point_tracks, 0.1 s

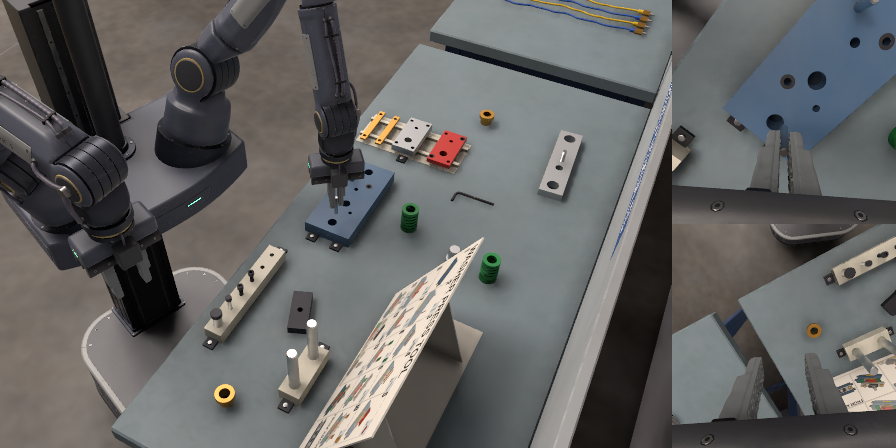R -305 85 1031, 0 67 74, 77 -48 43, 35. L 1 -53 1502, 0 68 73, 98 -13 12, 7. Base. Camera 1165, 0 -68 -74
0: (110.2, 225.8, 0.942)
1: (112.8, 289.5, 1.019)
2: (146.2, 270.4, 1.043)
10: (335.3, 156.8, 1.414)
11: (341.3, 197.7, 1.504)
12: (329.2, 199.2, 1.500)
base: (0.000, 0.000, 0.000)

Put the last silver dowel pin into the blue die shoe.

0: (110.4, 225.7, 0.942)
1: (113.0, 289.5, 1.019)
2: (146.3, 270.4, 1.043)
10: (347.7, 151.4, 1.428)
11: (351.6, 192.4, 1.517)
12: (342.6, 193.5, 1.515)
